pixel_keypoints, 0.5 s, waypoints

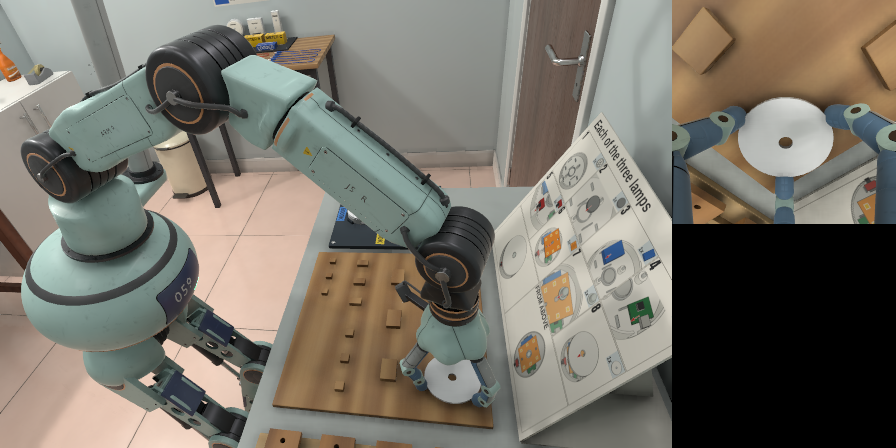R 169 224 649, 14 78 61, 98 -20 3, 75, tips 0 -44 146, 40 23 146, -40 24 146. Base. Camera 617, -14 -78 -61

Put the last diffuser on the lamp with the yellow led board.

R615637487587726489639709488t500511498i485492497m515491497 B500500500
